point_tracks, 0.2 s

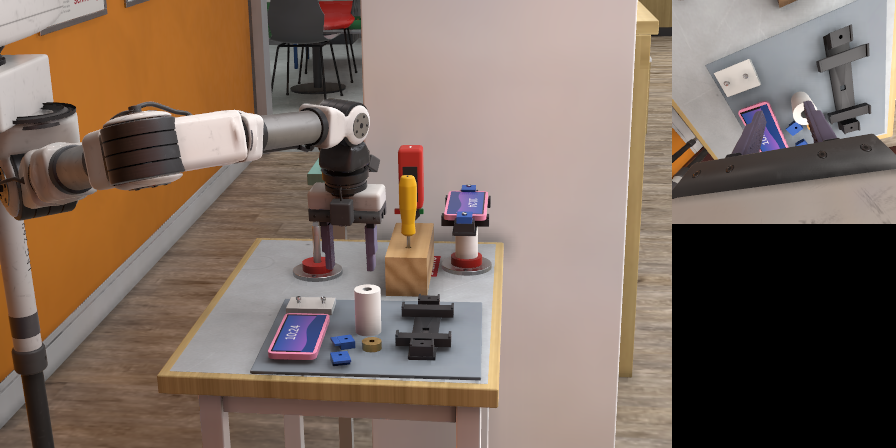R 23 57 1638, 6 92 38, 97 4 -24, 54. Base. Camera 665, -3 -95 -30
0: (345.2, 187.4, 1.593)
1: (326.5, 259.0, 1.647)
2: (373.0, 261.2, 1.629)
base: (0.000, 0.000, 0.000)

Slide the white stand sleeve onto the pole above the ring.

0: (360.4, 192.1, 1.578)
1: (339.4, 267.2, 1.622)
2: (387.4, 268.0, 1.609)
